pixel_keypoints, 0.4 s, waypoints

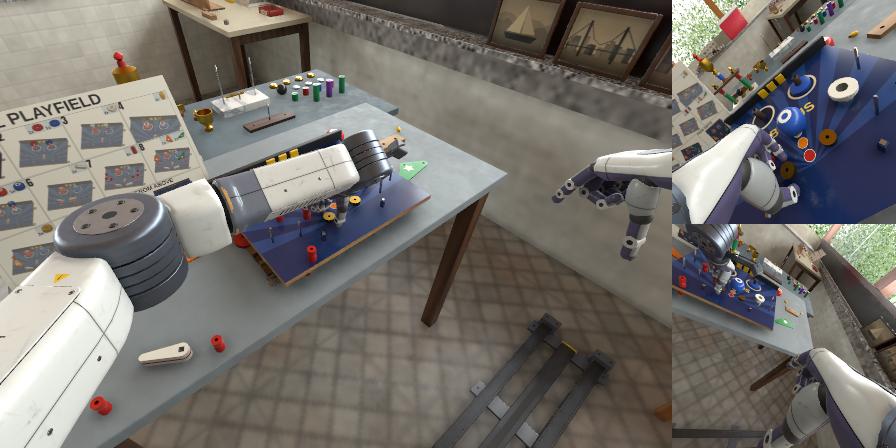R 362 -3 470, 0 72 70, -32 -66 68, 72, tips 15 -12 123, 15 106 123, 6 43 75, -10 40 66, -21 39 59. L -14 -18 695, -1 72 70, 62 55 -56, 22, tips 15 -21 124, 15 -72 125, 7 -43 74, -10 -40 64, -22 -39 57. Base. Head -13 44. Camera 1332, 0 -72 -70

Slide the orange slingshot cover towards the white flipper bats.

R806384500780527503727467497t500500501i500500500m500500500r500500500l501500500 L479371430489462434474444442t500500500i500500500m500500500r500500500l500500502 B500501500
